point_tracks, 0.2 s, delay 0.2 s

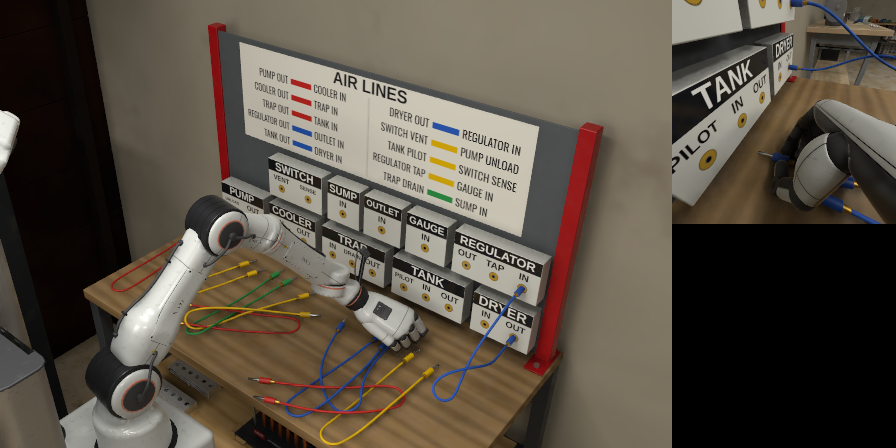R 188 281 1918, 33 48 82, 80 32 -50, 2, tips 25 48 155, 26 80 157, 9 62 105, -14 57 94, -30 55 84. Base. Camera 1251, 0 -85 -53
0: (394.7, 312.6, 1.820)
1: (403.0, 328.2, 1.923)
2: (410.0, 331.4, 1.912)
3: (0.025, 0.048, 0.155)
4: (0.026, 0.080, 0.157)
5: (0.009, 0.062, 0.105)
6: (-0.014, 0.057, 0.094)
7: (-0.030, 0.055, 0.084)
base: (0.000, 0.000, 0.000)

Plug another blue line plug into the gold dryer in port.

0: (394.9, 306.9, 1.802)
1: (404.1, 322.5, 1.905)
2: (410.6, 325.5, 1.895)
3: (0.026, 0.063, 0.148)
4: (0.029, 0.065, 0.149)
5: (0.009, 0.062, 0.097)
6: (-0.014, 0.057, 0.087)
7: (-0.029, 0.057, 0.078)
